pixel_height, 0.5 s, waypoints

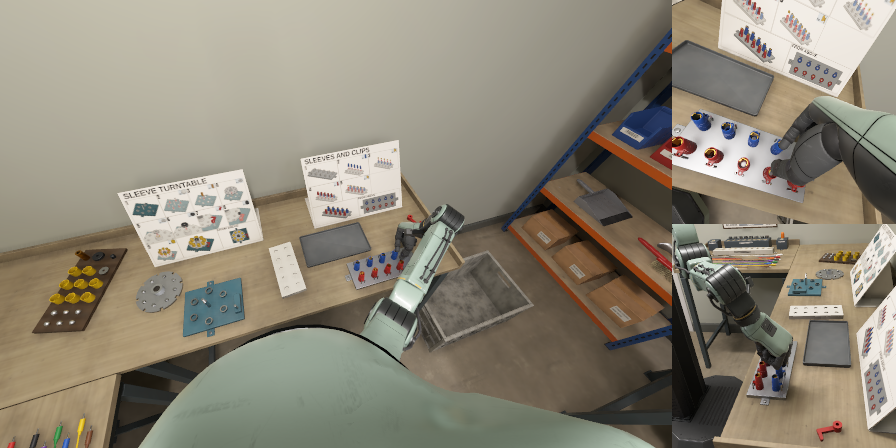R 238 803 497, -16 94 -30, -16 27 95, 9, tips 19 36 149, 21 77 150, 8 52 90, -13 48 80. Base. Head -17 52. Camera 884, 0 79 62, 100 0 0

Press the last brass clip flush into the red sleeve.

R400250082500481500501t500500500i500500500m500500500r500500499 B500500500
